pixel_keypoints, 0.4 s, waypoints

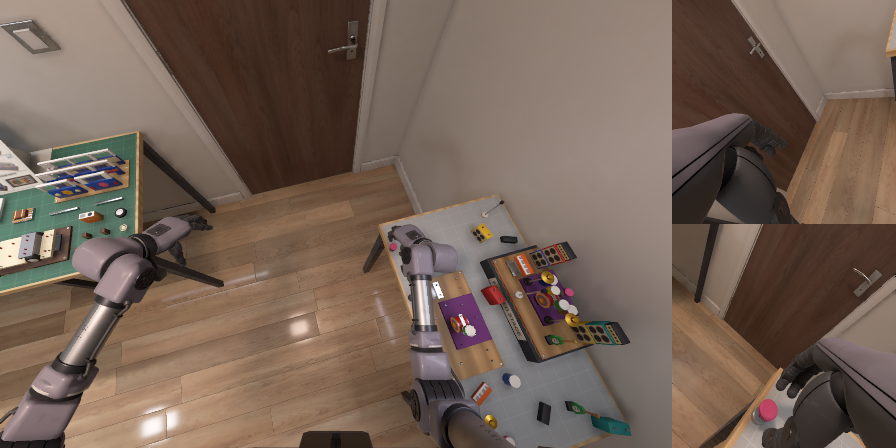R 210 74 870, 0 36 93, -40 -86 33, 43, tips 14 18 125, 23 75 126, 5 76 125, -11 40 66, -27 38 59. L -392 55 705, 0 36 93, -38 86 -34, 96, tips 15 12 123, 26 -105 124, 5 -106 125, -16 -106 122, -40 -102 103. Base. Head 0 69. Camera 1707, 0 -36 -93

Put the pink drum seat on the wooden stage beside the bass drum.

R567511506563542504552515507t500500500i500501500m500500500r500500500l500500500 L333506500347556500370501500t500500500i500500500m500500500 B500500500
